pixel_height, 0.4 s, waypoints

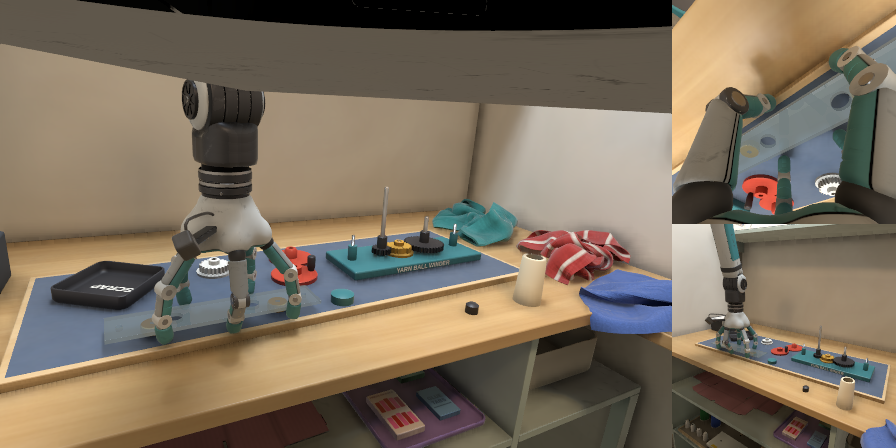R -122 256 482, 0 100 0, -46 0 89, 98, tips 0 -28 148, 75 -24 147, 42 58 147, -42 58 147, -76 -25 147. Camera 289, 1 27 96, 100 -5 0

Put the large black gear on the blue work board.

R232284067500501500493t500488500i488503500m493490500r507490500l510503500
